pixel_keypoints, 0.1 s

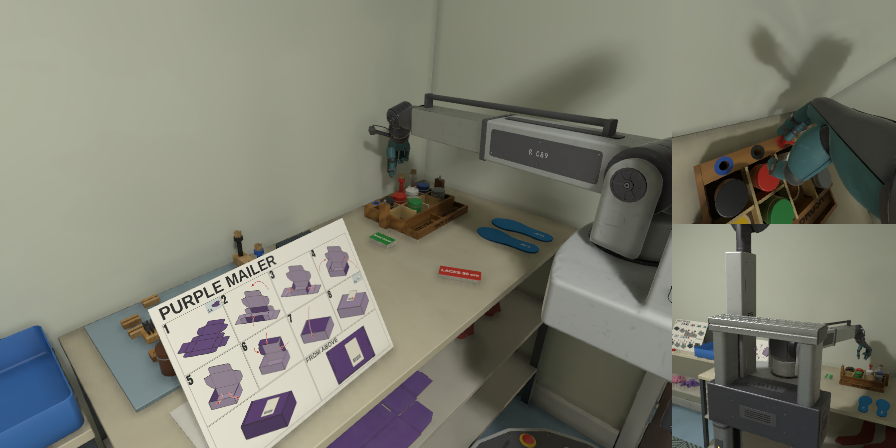R 191 -181 1494, -4 94 34, 14 -34 93, 38, tips 15 21 122, 24 74 123, 6 74 123, -9 32 78, -18 32 70. Base. Camera 675, -2 -89 -46

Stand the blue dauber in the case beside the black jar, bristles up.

R548372476546428480545422475t500500500i500500500m500500500r500500499l500500501 B500500500
